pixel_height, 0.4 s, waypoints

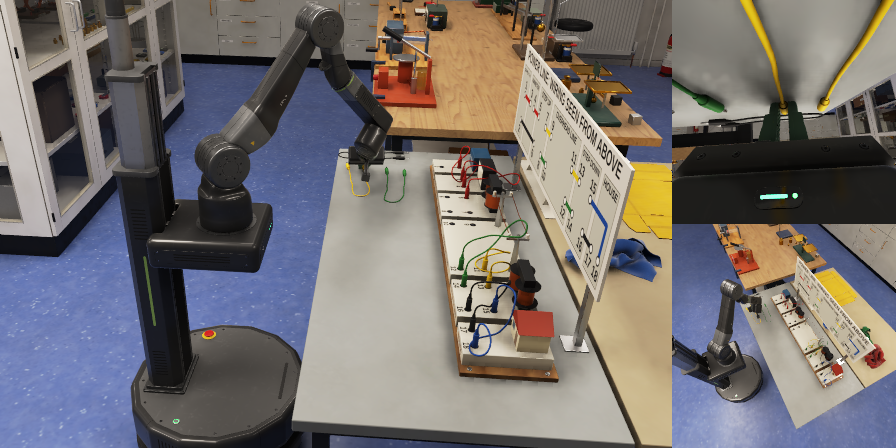R 107 839 1912, -3 67 74, -100 0 -4, 10. Base. Camera 854, 1 49 87, 100 -2 0

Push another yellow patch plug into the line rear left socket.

R364153056498492492490 B500500500
